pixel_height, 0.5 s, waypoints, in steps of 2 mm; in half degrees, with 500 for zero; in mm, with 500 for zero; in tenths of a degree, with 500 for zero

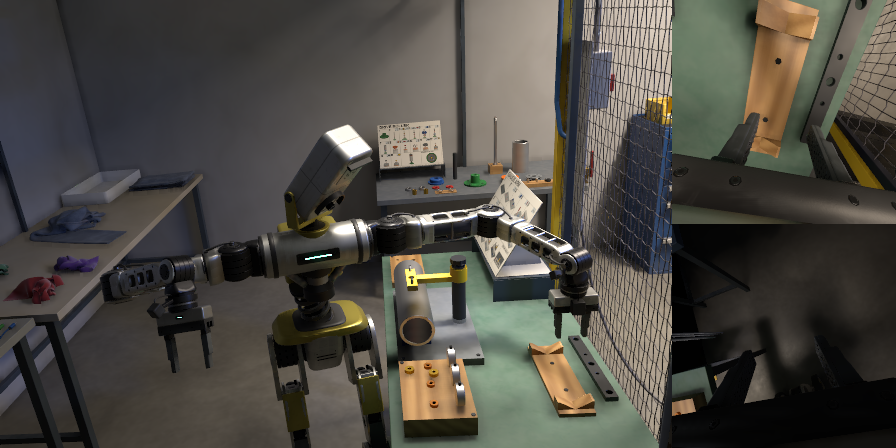R -380 677 1016, 8 91 -40, -98 14 11, 68. L 547 844 1272, 0 100 0, 100 0 -4, 56. Base. Camera 1775, -3 35 94, 100 10 0

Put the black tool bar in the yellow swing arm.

R191363549 L590352415500500499500 B500500500
